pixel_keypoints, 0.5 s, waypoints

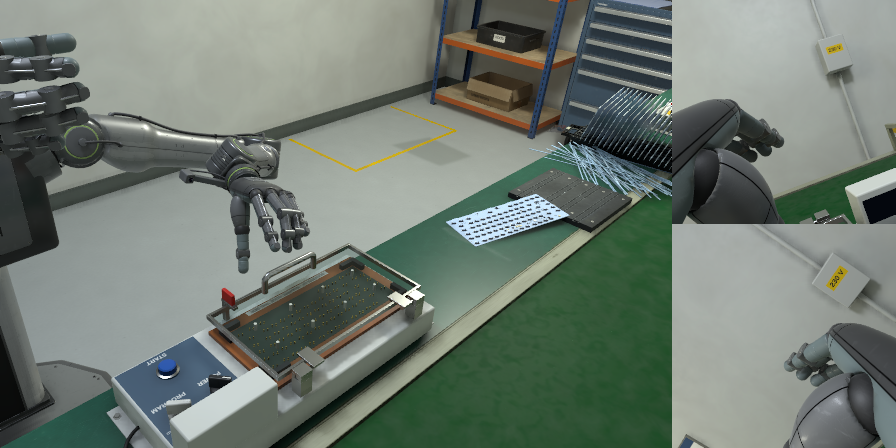R -248 -148 523, 92 -25 31, 39 45 -80, 114, tips 18 -13 147, 25 124 148, 5 125 149, -15 125 145, -33 123 122. L -126 51 962, 14 95 -28, -53 31 79, 114, tips 18 13 147, 25 -124 148, 5 -125 149, -15 -125 145, -33 -123 122. Camera 767, 5 -85 -52

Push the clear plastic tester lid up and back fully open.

R107288501225230500227281500 L411455503404571503434538499
